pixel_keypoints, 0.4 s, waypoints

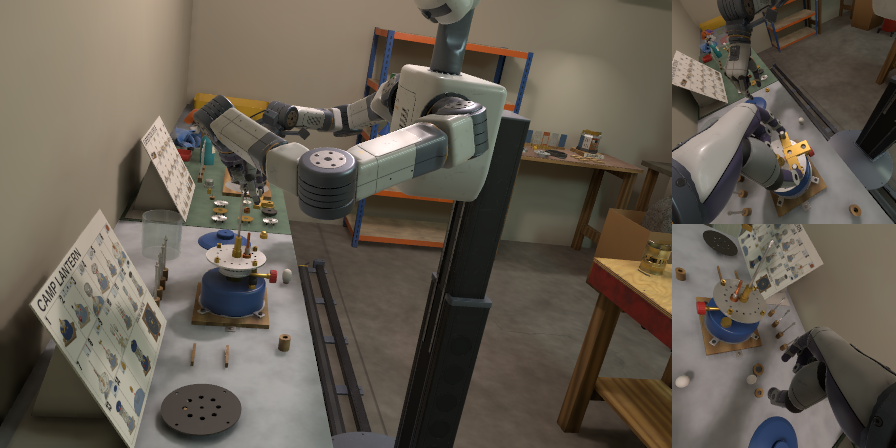R -227 -93 1593, -14 93 33, -59 19 -79, 28, tips 15 17 124, 15 77 125, 6 43 74, -10 40 66, -22 39 60. L -175 -69 1320, 24 92 32, 0 33 -94, 39, tips 15 -10 125, 15 -84 125, 6 -45 63, -11 -43 56, -22 -42 51. Base. Camera 1538, 15 -93 -33

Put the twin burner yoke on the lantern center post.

R420383500421445498411449502t500500500m500500500r500500499l500500500 L393355522407433532407425520t501486499i501514499m500500501r500500500l501500500 B500500500
